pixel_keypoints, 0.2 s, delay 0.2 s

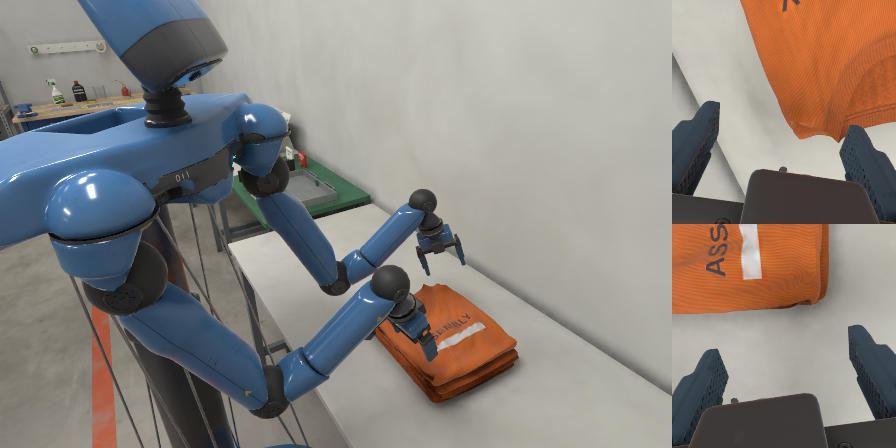R 181 265 945, 34 67 66, 57 42 -71, 94. L 321 121 1221, 38 80 46, -92 31 22, 94. Base. Camera 902, -5 -88 -46

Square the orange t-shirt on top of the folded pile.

R549626494548645495583687496 L572498547572555536604527551 B500500500
